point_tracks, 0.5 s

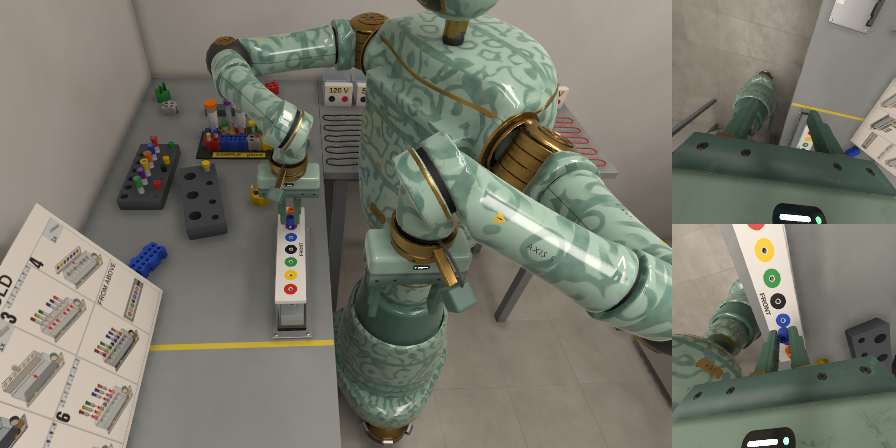R -92 -14 890, -5 69 72, -100 0 -7, 15. L 86 103 573, -4 69 72, -100 2 -8, 68. Base. Camera 805, 5 -70 -72
0: (287.8, 169.2, 0.804)
1: (297.9, 216.1, 0.891)
2: (280.2, 216.1, 0.888)
10: (418.2, 241.2, 0.487)
11: (367.5, 304.4, 0.569)
12: (435.1, 302.0, 0.576)
base: (0.000, 0.000, 0.000)

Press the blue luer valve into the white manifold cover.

0: (288.8, 178.2, 0.819)
1: (295.1, 223.6, 0.905)
2: (285.1, 223.6, 0.904)
10: (417.5, 240.8, 0.487)
11: (366.9, 304.1, 0.569)
12: (434.6, 301.7, 0.576)
